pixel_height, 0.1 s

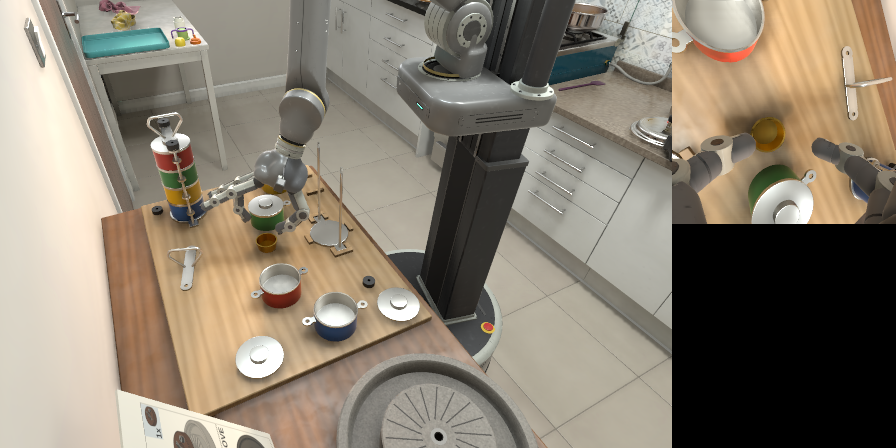R -156 612 730, -36 91 -22, -93 -35 8, 57, tips 0 -41 165, 30 124 157, 0 39 166, -30 125 157. Base. Camera 701, 1 64 77, 100 -1 0

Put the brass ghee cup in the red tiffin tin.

R262224083505499492501t500500499i500499501m500500500r500500500 B500500500
